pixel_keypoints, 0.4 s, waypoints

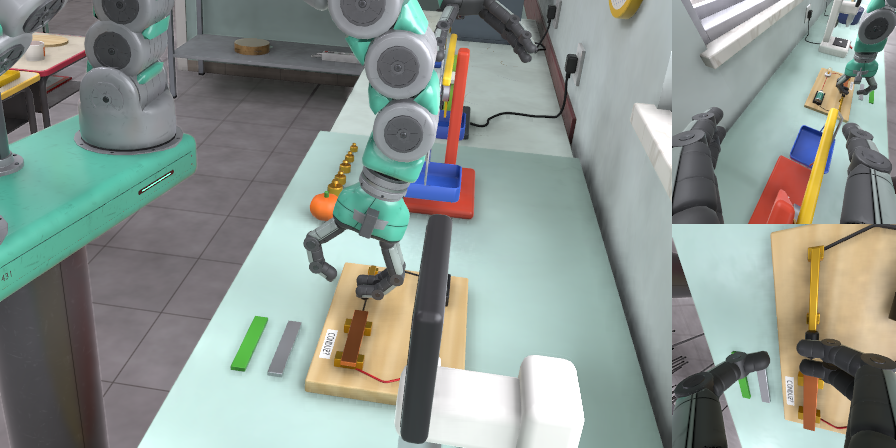R 11 80 997, -30 83 48, 94 35 -1, 27, tips 0 -23 130, 12 20 130, -12 23 131. L 230 -270 1193, 17 89 -43, -97 8 -22, 126, tips 0 75 145, 12 -74 147, -12 -74 147. Camera 574, 5 -89 -45

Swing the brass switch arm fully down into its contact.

R535492503489596503525616503t500500500i500506503m500499500 L627156500
